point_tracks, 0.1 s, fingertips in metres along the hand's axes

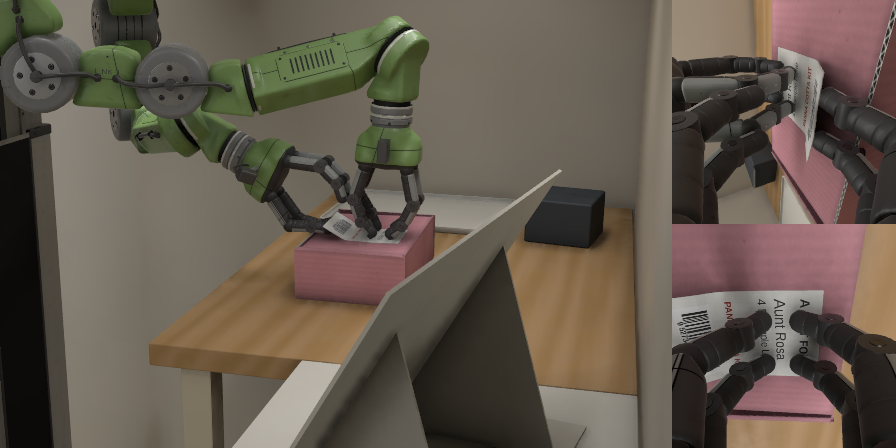R 70 3 1478, -4 96 27, 97 11 -23, 12, tips 18 -16 147, 18 12 146, -18 12 146, -18 -15 147. L 0 -26 1489, 87 48 -11, -42 84 33, 36, tips 19 31 146, 18 -21 146, -18 -19 146, -18 30 146. Base. Camera 464, 0 -97 -25
0: (388.6, 143.6, 1.447)
1: (373.1, 224.2, 1.482)
2: (394.5, 226.5, 1.475)
3 thumb: (0.018, -0.016, 0.147)
4 index: (0.018, 0.012, 0.146)
5 middle: (-0.018, 0.012, 0.146)
6 ring: (-0.018, -0.015, 0.147)
10: (263.7, 165.9, 1.503)
11: (326.8, 221.1, 1.499)
12: (342.9, 188.4, 1.480)
13 thumb: (0.019, 0.031, 0.146)
14 index: (0.018, -0.021, 0.146)
15 middle: (-0.018, -0.019, 0.146)
16 ring: (-0.018, 0.030, 0.146)
base: (0.000, 0.000, 0.000)

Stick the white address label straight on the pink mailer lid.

0: (387.3, 153.3, 1.450)
1: (364.2, 232.3, 1.488)
2: (398.1, 236.7, 1.477)
3 thumb: (0.018, -0.021, 0.149)
4 index: (0.018, 0.024, 0.150)
5 middle: (-0.018, 0.025, 0.151)
6 ring: (-0.018, -0.018, 0.149)
10: (262.2, 165.5, 1.503)
11: (326.2, 218.8, 1.498)
12: (340.4, 190.1, 1.482)
13 thumb: (0.019, 0.026, 0.146)
14 index: (0.018, -0.018, 0.147)
15 middle: (-0.018, -0.020, 0.147)
16 ring: (-0.018, 0.025, 0.146)
